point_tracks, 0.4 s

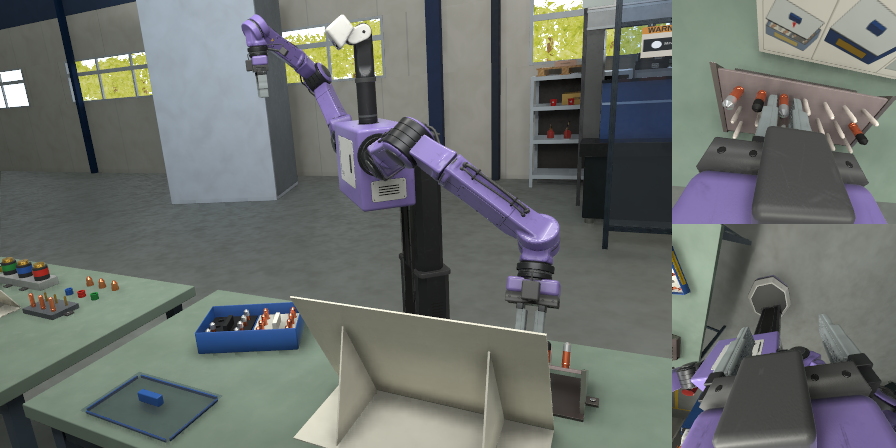R -250 -448 1785, 8 96 27, -21 -25 95, 94. L 369 228 995, -16 97 -18, -88 -6 48, 20. Base. Camera 1478, -8 -96 -27
0: (257.8, 56.3, 1.752)
1: (263.4, 93.1, 1.731)
2: (261.0, 92.6, 1.839)
10: (533.2, 279.9, 1.017)
11: (516.4, 340.2, 1.005)
12: (538.6, 343.7, 0.985)
base: (0.000, 0.000, 0.000)

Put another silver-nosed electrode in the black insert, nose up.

10: (532.8, 280.1, 1.017)
11: (521.7, 341.2, 1.000)
12: (532.9, 343.0, 0.990)
